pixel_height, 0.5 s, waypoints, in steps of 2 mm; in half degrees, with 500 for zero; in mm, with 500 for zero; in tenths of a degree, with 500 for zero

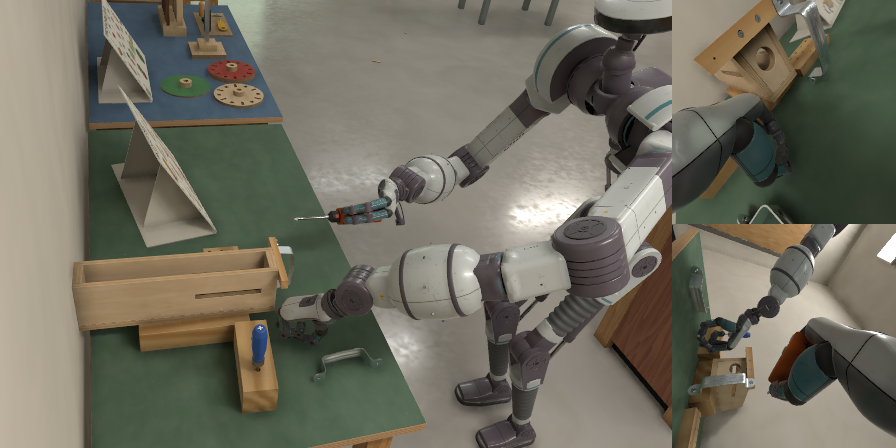R 140 889 1231, -92 14 -37, 25 -52 -82, 35, tips 27 30 154, 30 87 155, 5 85 154. L 50 1077 979, 0 100 0, 97 0 -25, 0, tips 25 -48 133, 28 -65 136, 9 -55 80. Base. Camera 1888, 8 60 80, 99 -13 0

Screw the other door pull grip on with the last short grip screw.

R346214500500500500485t500528492i500482496m500493497 L296342404501536500500t501497498i501504498m500500500 B500500500
